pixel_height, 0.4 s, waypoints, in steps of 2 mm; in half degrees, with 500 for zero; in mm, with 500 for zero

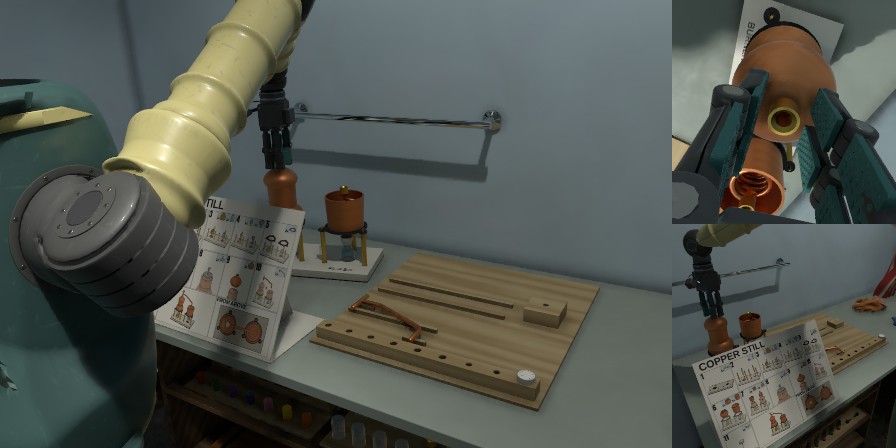R -167 353 1471, 0 100 0, 31 0 95, 34. Camera 1397, -2 34 94, 100 6 0

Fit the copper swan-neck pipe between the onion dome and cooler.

R282148537497504502484
